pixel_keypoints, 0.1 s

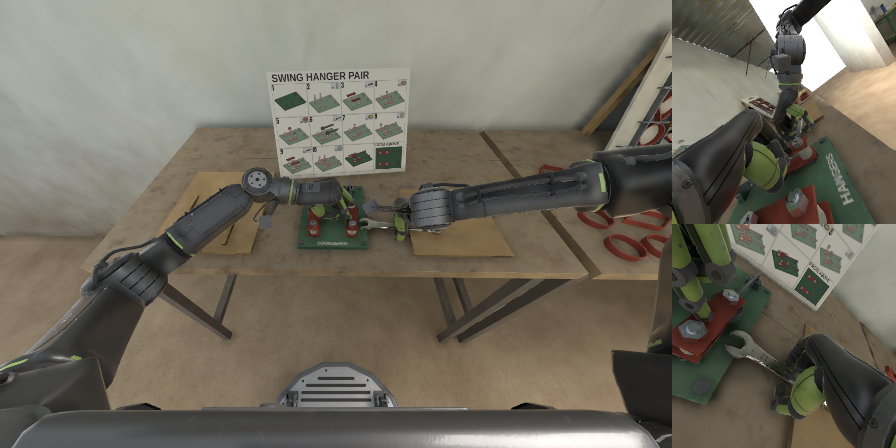R 162 15 602, 1 63 78, 11 -78 62, 15, tips 17 26 107, 17 68 108, 6 44 74, -10 40 66, -22 39 59. L 29 -18 564, 62 50 60, -79 40 48, 0, tips 21 -44 80, 17 -50 125, 6 -44 74, -10 -40 66, -23 -39 60. Base. Head 0 50. Camera 463, 0 -64 -76

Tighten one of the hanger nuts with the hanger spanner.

R569459501559513505559501497t501504500i501495500m500500500r500500500l500500500 L479451517507495515513491516t500500500i498500499m500501500r500500500l500500500 B500500500
